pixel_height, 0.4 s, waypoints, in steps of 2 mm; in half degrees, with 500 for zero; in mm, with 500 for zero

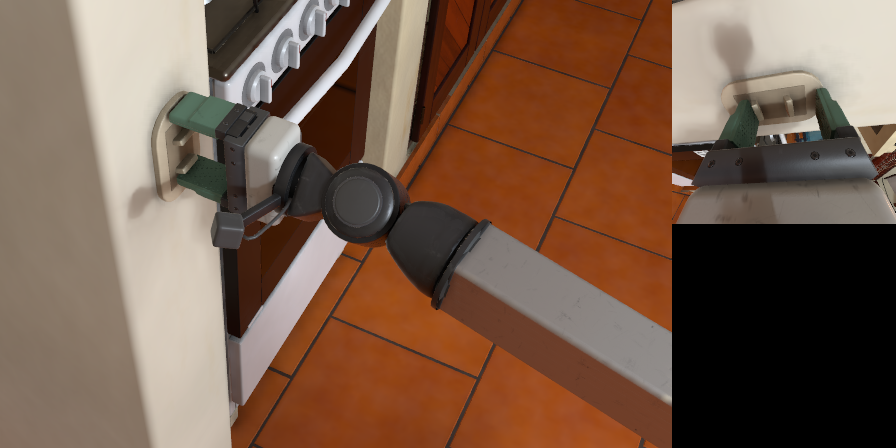R -104 668 689, -90 2 43, -2 -100 1, 72. Camera 1693, 4 75 66, 100 -5 0

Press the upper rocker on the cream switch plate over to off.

R193158501501500502498
